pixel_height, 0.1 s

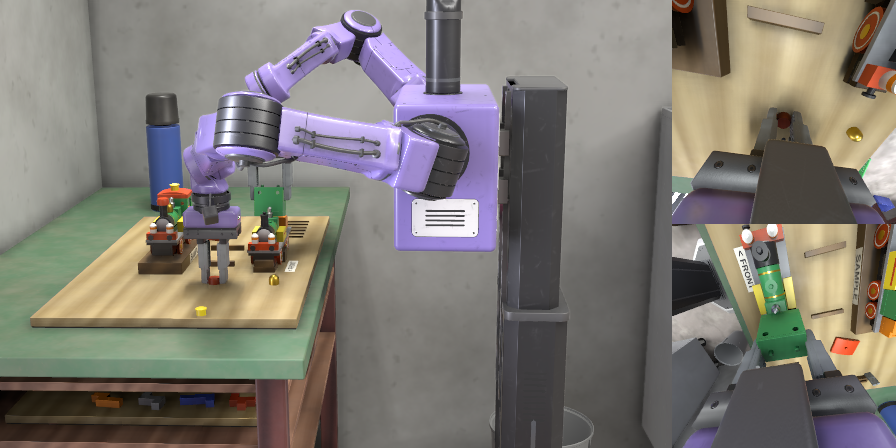R -136 388 1839, 0 100 -3, -99 0 10, 56. L -227 493 1636, 0 100 0, 100 0 -8, 21. Base. Camera 526, 0 24 97, 100 2 0

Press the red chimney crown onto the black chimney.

R270193137501500501490 L214275031500500500479 B500500500
